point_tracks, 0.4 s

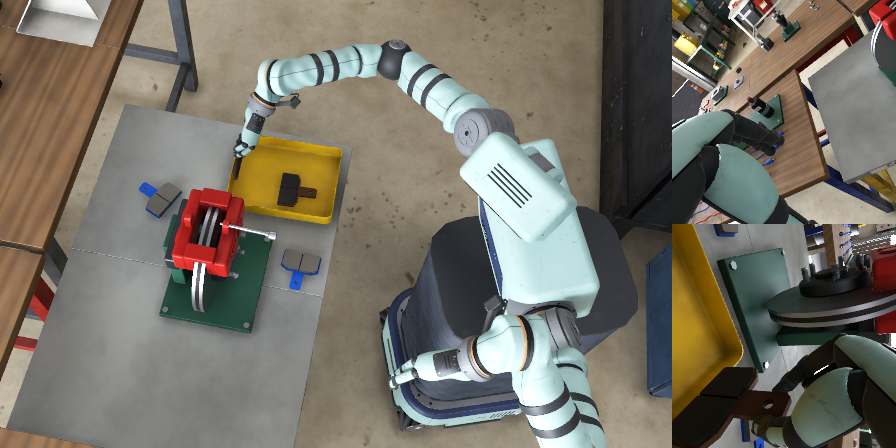R -229 -179 1728, -56 30 77, -14 89 -44, 11, tips 14 23 104, 14 55 105, 6 37 53. L 140 237 1163, -7 43 90, 99 -11 13, 81, tips 13 10 103, 18 -89 104, 3 -90 105. Base. Camera 1628, 7 -43 -90
0: (261.7, 125.4, 1.635)
1: (238.0, 140.5, 1.735)
2: (235.4, 151.7, 1.721)
3: (0.014, 0.023, 0.104)
4: (0.014, 0.055, 0.105)
5: (0.006, 0.037, 0.053)
10: (439.3, 353.5, 1.055)
11: (455.2, 370.1, 1.170)
12: (392.9, 378.8, 1.157)
13: (0.013, 0.010, 0.103)
14: (0.018, -0.089, 0.104)
15: (0.003, -0.090, 0.105)
base: (0.000, 0.000, 0.000)

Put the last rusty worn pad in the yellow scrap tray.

0: (263.0, 134.9, 1.670)
1: (239.3, 151.4, 1.767)
2: (237.7, 158.5, 1.758)
3: (0.016, 0.044, 0.097)
4: (0.016, 0.036, 0.098)
5: (0.006, 0.037, 0.054)
10: (439.4, 353.6, 1.055)
11: (455.2, 370.1, 1.170)
12: (393.0, 378.7, 1.157)
